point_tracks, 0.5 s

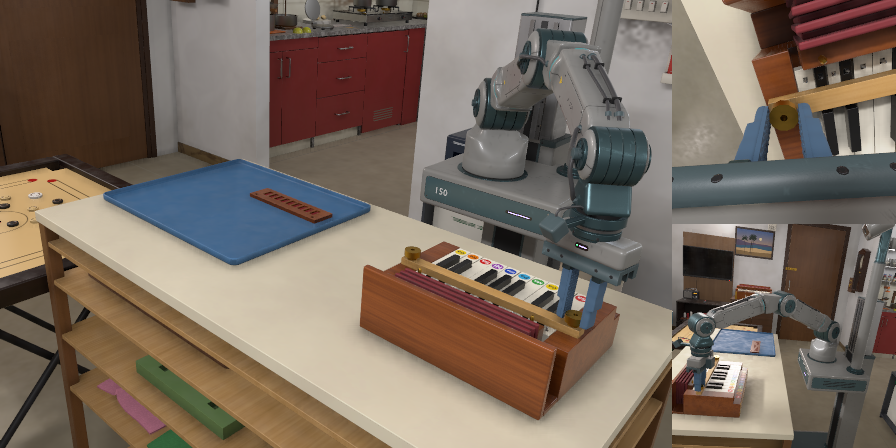R 329 122 859, -5 92 39, -61 -33 72, 26. Base. Camera 551, 4 -92 -39
0: (593.4, 232.0, 0.813)
1: (590.1, 319.7, 0.843)
2: (560.8, 305.1, 0.876)
base: (0.000, 0.000, 0.000)

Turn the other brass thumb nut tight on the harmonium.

0: (592.8, 231.5, 0.812)
1: (578.0, 315.7, 0.850)
2: (571.1, 308.1, 0.868)
